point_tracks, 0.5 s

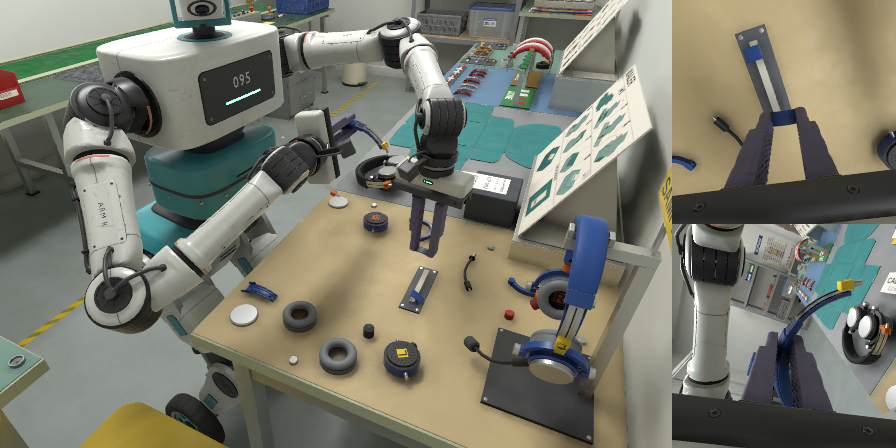R 27 -205 909, 42 -46 78, 17 88 43, 15. L 170 43 859, -1 83 56, -82 -33 47, 27. Base. Camera 592, -1 -83 -56
0: (322.3, 141.7, 0.815)
1: (346.7, 114.5, 0.902)
2: (349.4, 131.3, 0.917)
10: (430.7, 191.4, 0.792)
11: (412.1, 241.1, 0.870)
12: (434.0, 249.5, 0.848)
base: (0.000, 0.000, 0.000)

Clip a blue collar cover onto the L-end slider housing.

0: (322.3, 141.7, 0.815)
1: (347.3, 118.1, 0.905)
2: (348.9, 127.7, 0.914)
10: (421.1, 129.7, 0.783)
11: (404.3, 185.3, 0.859)
12: (409.0, 190.7, 0.844)
